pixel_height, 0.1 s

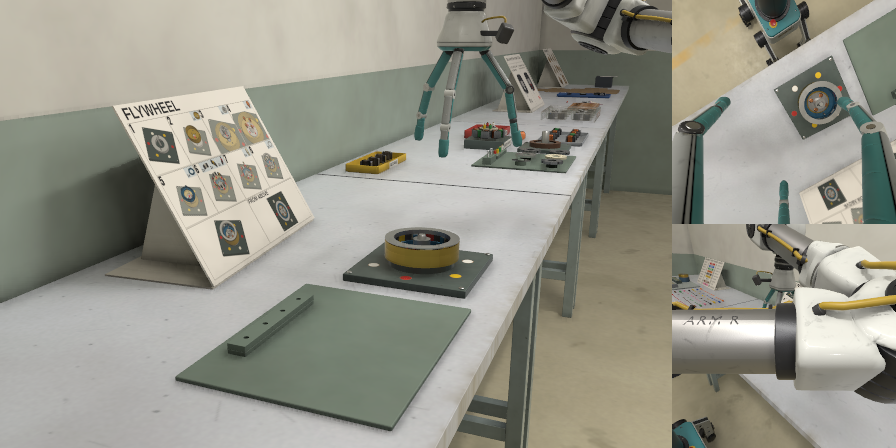R 201 167 1123, 0 100 0, -99 0 -11, 175, tips 0 -97 200, 84 49 200, -83 48 200. Base. Camera 356, 0 26 96, 100 0 0

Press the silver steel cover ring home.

R460139191500500499499t500500500i500500500m500500500 B500500500
